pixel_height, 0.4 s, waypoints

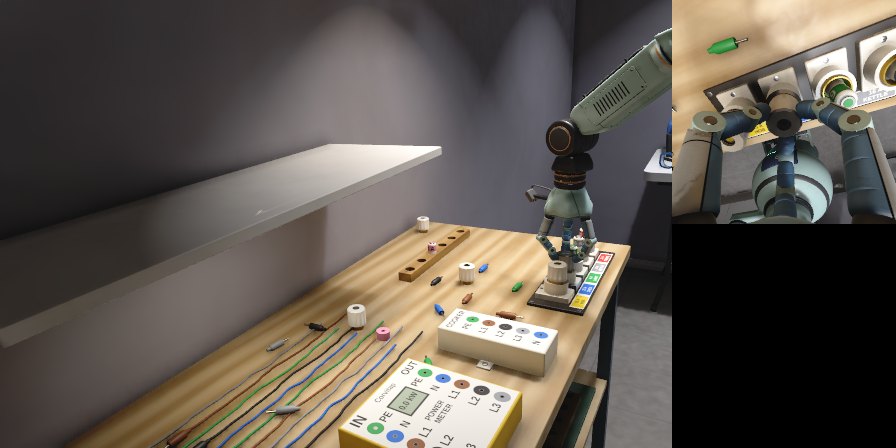R 454 433 1020, 0 100 0, 100 0 6, 30, tips 0 -23 146, 22 9 145, -18 13 146. Base. Camera 514, -3 30 95, 100 9 0

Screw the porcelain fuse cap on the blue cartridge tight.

R565252083500495500513t500493500i506505500m492504500 B500500500
